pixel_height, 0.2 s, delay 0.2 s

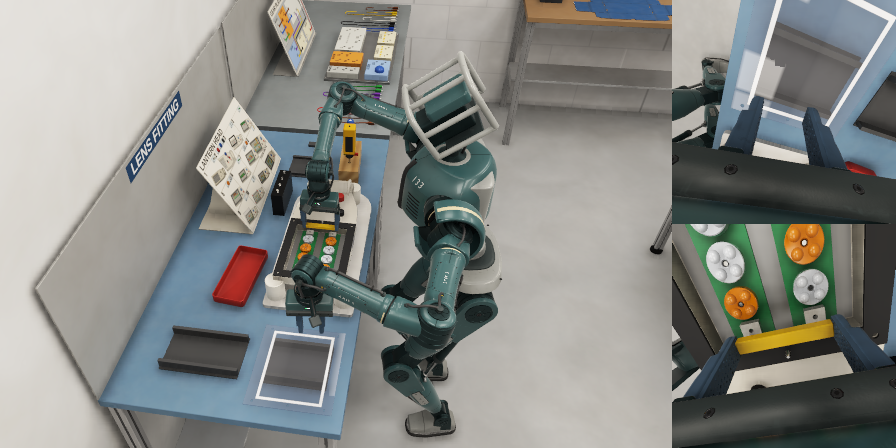R -73 1248 1343, 0 100 0, -99 0 16, 91. L -86 1189 903, -1 100 1, -100 -1 3, 41. Base. Camera 1364, -1 68 73, 100 2 0

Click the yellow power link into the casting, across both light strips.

R320226108500500500490 L310327175 B500500500
